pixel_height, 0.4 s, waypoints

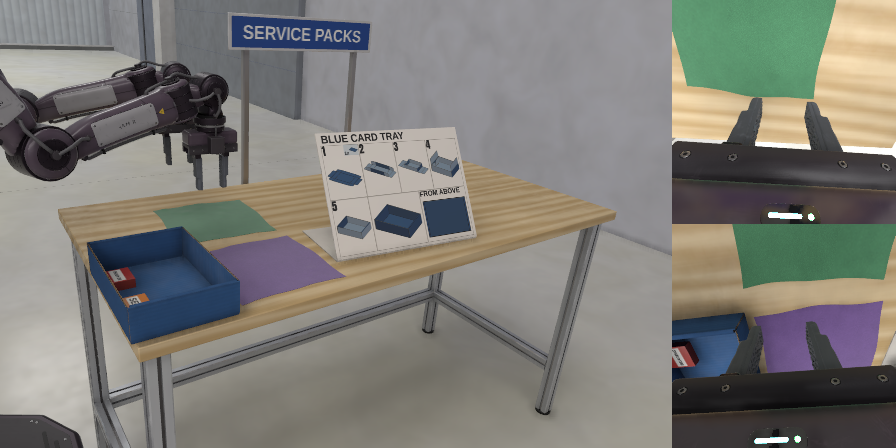R -258 380 1155, 1 100 -2, 83 0 55, 45. L -380 381 1340, 1 100 0, -83 0 -55, 45. Base. Camera 533, 2 37 93, 100 -7 0

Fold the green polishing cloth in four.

R213219060500500500500 L183191059500501500500 B500500500
